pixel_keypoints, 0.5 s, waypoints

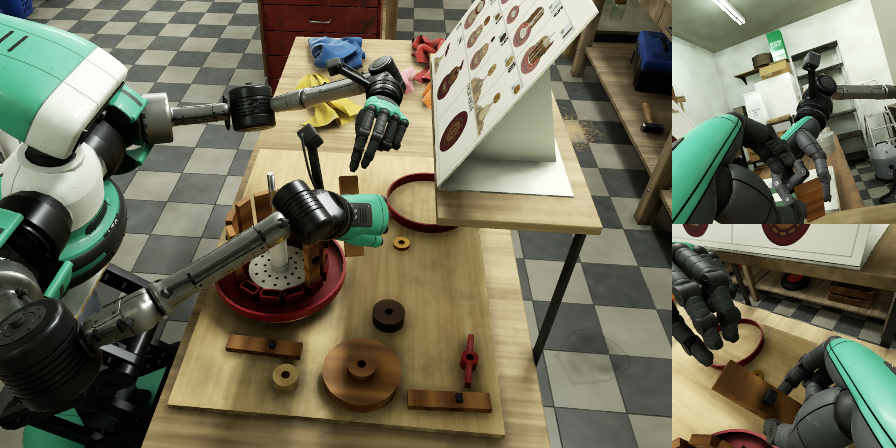R 25 -14 908, -19 11 98, 98 -5 19, 13, tips 15 29 124, 16 68 125, 6 45 62, -10 42 56, -22 42 51. L 36 -103 927, -33 93 -14, -17 9 98, 34, tips 15 -22 124, 23 -71 125, 6 -71 125, -10 -40 66, -21 -39 60. Base. Camera 826, -1 -75 -66

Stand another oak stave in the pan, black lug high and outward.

R533468499509483501521482498t502522493i503479493m500499501r500499500l500500500 L544307499518411497523402502t500498500i500503500m500503500r500500500l499500499 B500500500
